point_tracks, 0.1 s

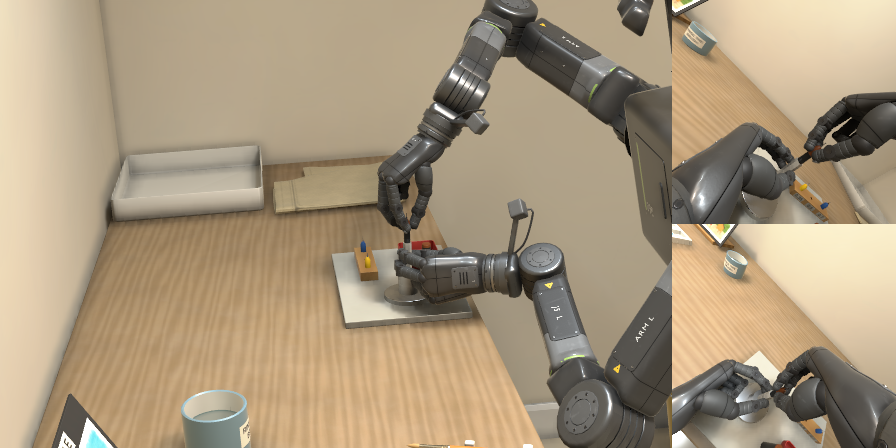R 114 -3 1777, 6 94 33, -95 16 -27, 0, tips 15 39 124, 24 53 125, 6 54 125, -10 40 63, -21 39 57. L 117 53 1789, -55 -16 82, 83 -23 51, 6, tips 15 -35 124, 24 -56 126, 7 -57 125, -10 -43 56, -22 -42 51. Base. Camera 741, -6 -94 -34
0: (403.7, 148.5, 1.737)
1: (412.9, 220.3, 1.780)
2: (401.1, 222.3, 1.775)
3: (0.015, 0.039, 0.124)
4: (0.024, 0.053, 0.125)
5: (0.006, 0.054, 0.125)
6: (-0.010, 0.040, 0.063)
7: (-0.021, 0.039, 0.057)
10: (456.5, 270.8, 1.691)
11: (415.0, 254.0, 1.796)
12: (402.0, 258.0, 1.783)
13: (0.015, -0.035, 0.124)
14: (0.024, -0.056, 0.126)
15: (0.007, -0.057, 0.125)
16: (-0.010, -0.043, 0.056)
17: (-0.022, -0.042, 0.051)
base: (0.000, 0.000, 0.000)

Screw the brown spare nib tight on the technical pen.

0: (403.2, 148.3, 1.736)
1: (412.8, 221.2, 1.774)
2: (400.3, 221.1, 1.778)
3: (0.016, 0.045, 0.121)
4: (0.022, 0.048, 0.123)
5: (0.006, 0.051, 0.123)
6: (-0.010, 0.040, 0.061)
7: (-0.020, 0.039, 0.055)
10: (456.4, 270.8, 1.691)
11: (413.4, 254.4, 1.794)
12: (403.4, 257.5, 1.784)
13: (0.017, -0.057, 0.115)
14: (0.021, -0.041, 0.120)
15: (0.006, -0.049, 0.121)
16: (-0.011, -0.042, 0.056)
17: (-0.021, -0.041, 0.051)
